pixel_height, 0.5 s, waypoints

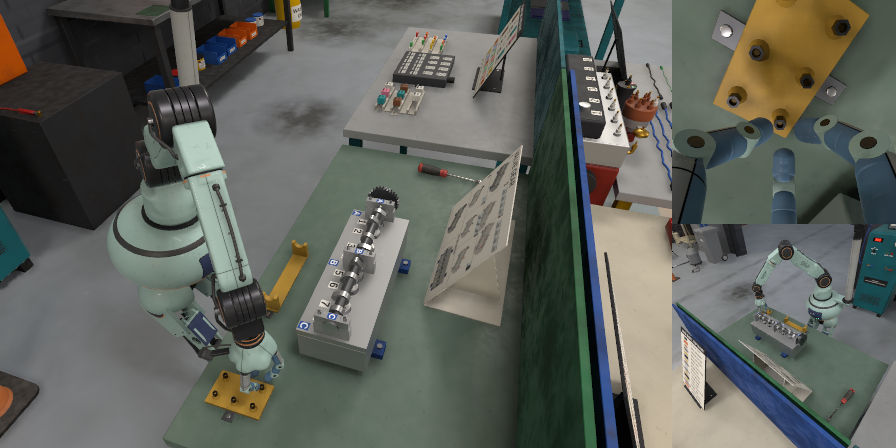R -183 889 517, -1 100 0, 33 0 94, 19, tips 0 -18 147, 15 9 146, -15 8 147. Base. Camera 945, -1 66 75, 100 2 0

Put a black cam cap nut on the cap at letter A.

R261384028500500500501t500500500i500500500m500500500
